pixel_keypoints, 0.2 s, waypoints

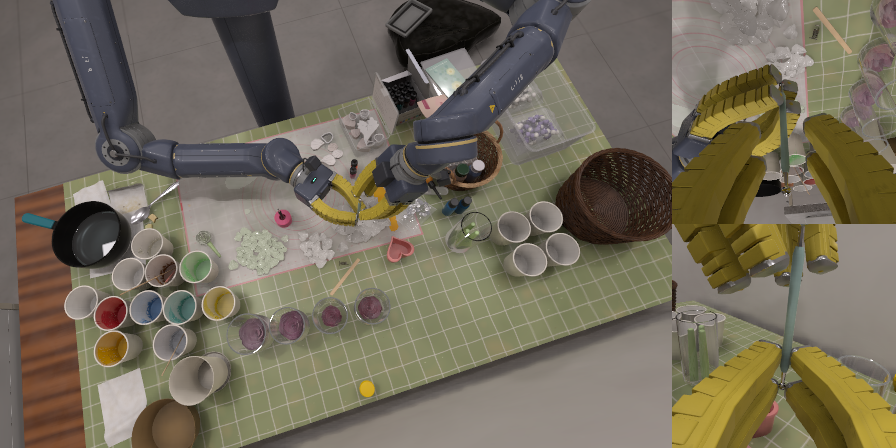R 53 -16 777, 80 57 -19, -60 77 -22, 4. L 60 -41 712, -43 36 83, 23 93 -29, 31. Camera 931, -3 -29 -96

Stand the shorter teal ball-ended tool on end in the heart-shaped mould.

R481444500525484499520492501 L562427500529476506527462494
